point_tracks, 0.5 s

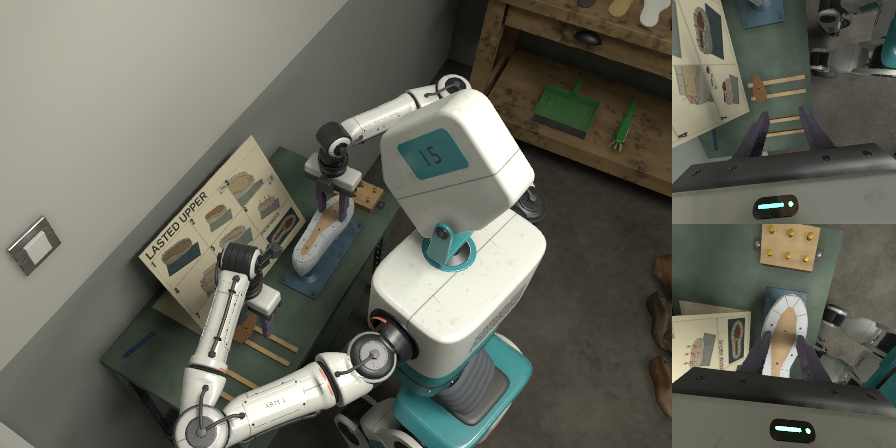R -9 -32 1538, -1 59 81, 87 41 -28, 47. L -175 218 1315, -1 58 81, 87 41 -28, 56. Base. Camera 1359, 1 -59 -81
0: (331.9, 179.6, 1.441)
1: (320.0, 205.1, 1.547)
2: (343.1, 215.8, 1.528)
10: (248.0, 296.9, 1.218)
11: (268.6, 331.9, 1.305)
12: (239.6, 316.0, 1.326)
base: (0.000, 0.000, 0.000)

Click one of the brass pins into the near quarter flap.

0: (352.5, 152.9, 1.452)
1: (343.6, 182.0, 1.555)
2: (357.5, 188.3, 1.543)
10: (247.9, 296.8, 1.218)
11: (268.5, 331.8, 1.304)
12: (239.5, 315.9, 1.326)
